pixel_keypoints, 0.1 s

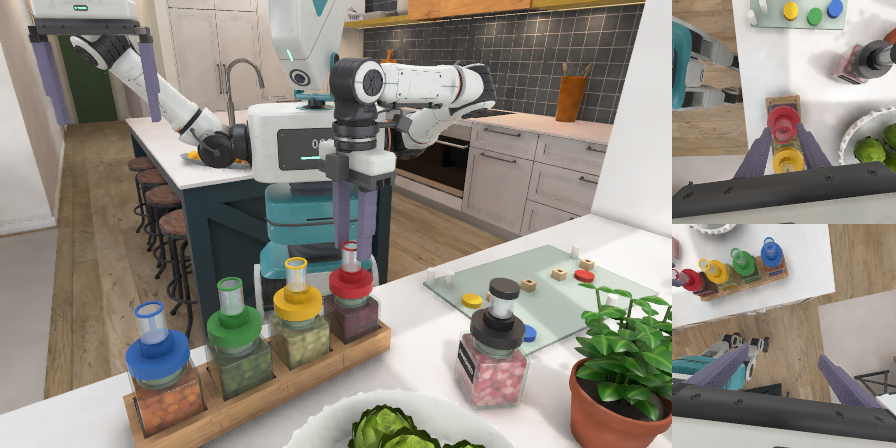R -366 -176 652, 0 92 39, -98 7 -17, 128. L 28 37 667, -1 92 39, 61 32 -73, 46. Base. Camera 500, 0 -92 -39

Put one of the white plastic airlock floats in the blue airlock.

R257215500 L527396510539511510512492509 B500500500
